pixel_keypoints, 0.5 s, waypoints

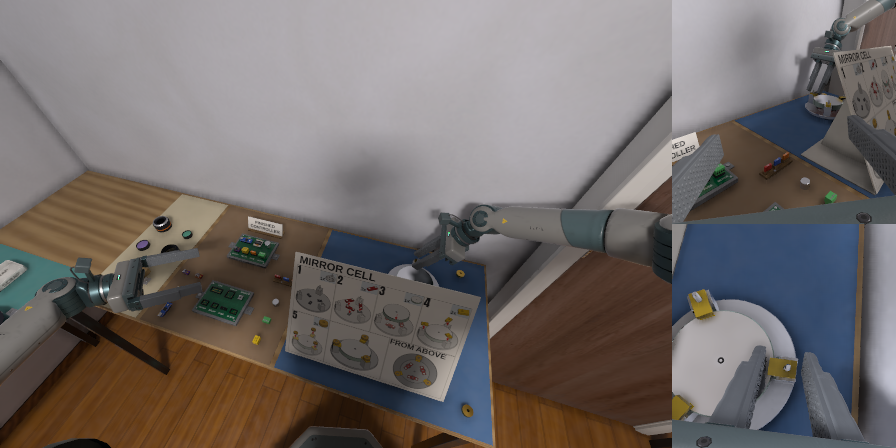R 261 113 887, -47 48 74, 30 -70 64, 38. L -355 114 703, 91 -18 38, 41 51 -76, 128. Base. Camera 1569, 0 -67 -74

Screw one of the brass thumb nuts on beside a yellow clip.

R625527461607578450597554453 L303584500360596500358541500 B500500500
